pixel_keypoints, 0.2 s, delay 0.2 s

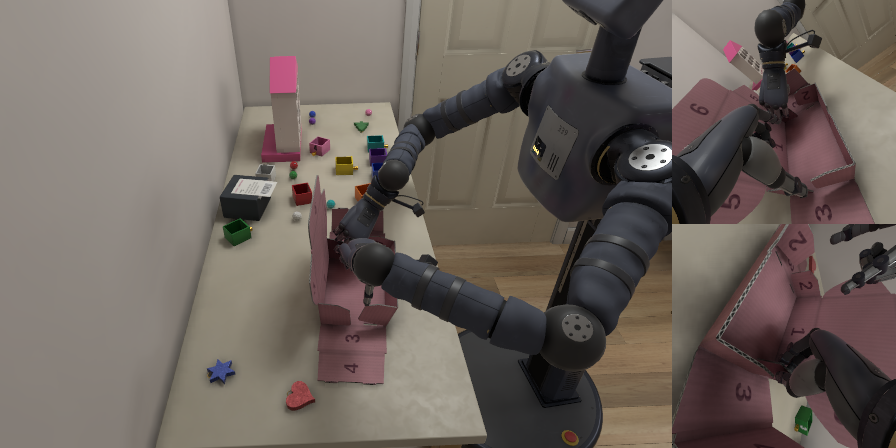R 18 59 1223, -50 49 71, -31 66 -68, 0, tips 14 42 123, 22 53 124, 3 53 123, -10 43 56, -22 42 51. L 59 111 1036, -7 64 77, 7 77 -63, 71, tips 15 12 123, 15 -106 124, 6 -44 74, -10 -41 66, -22 -39 60. Base. Camera 849, -2 -79 -62

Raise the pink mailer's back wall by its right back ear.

R531502506506532507504541507t510538476i497481489m502486493r500500500l500500500 L533568468537637486533572478t500500500i500500500r500500500l500500500 B500500500
